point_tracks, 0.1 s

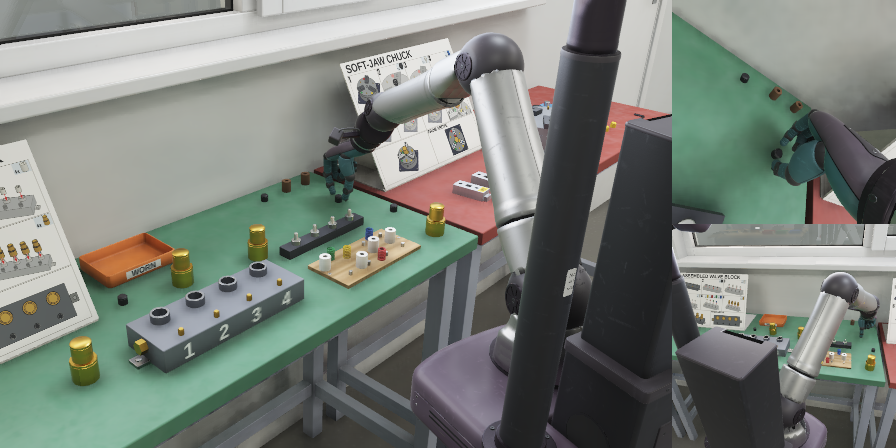R 6 -70 1538, -2 90 44, -64 -35 68, 14, tips 15 26 124, 15 67 125, 6 44 75, -10 40 67, -22 39 60. Base. Camera 644, 2 -90 -44
0: (339.1, 138.5, 1.484)
1: (342.8, 193.3, 1.526)
2: (332.7, 188.3, 1.549)
3: (0.015, 0.026, 0.124)
4: (0.015, 0.067, 0.125)
5: (0.006, 0.044, 0.075)
6: (-0.010, 0.040, 0.067)
7: (-0.022, 0.039, 0.060)
base: (0.000, 0.000, 0.000)

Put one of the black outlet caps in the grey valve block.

0: (339.3, 141.4, 1.487)
1: (342.9, 196.0, 1.529)
2: (332.9, 190.9, 1.552)
3: (0.015, 0.027, 0.125)
4: (0.015, 0.067, 0.126)
5: (0.006, 0.043, 0.075)
7: (-0.021, 0.038, 0.059)
